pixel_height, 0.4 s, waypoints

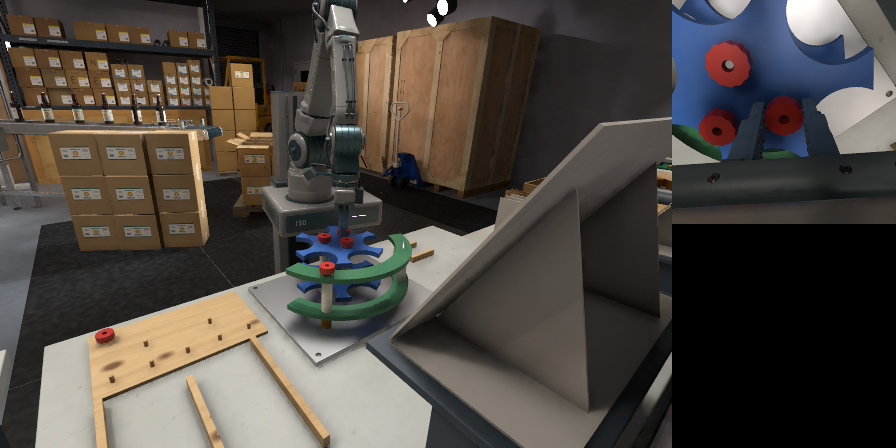R 25 321 788, 0 100 0, 2 0 100, 30. Base. Camera 470, 1 36 93, 100 -2 0

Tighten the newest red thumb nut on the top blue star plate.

R343230149500578499490 B500500500
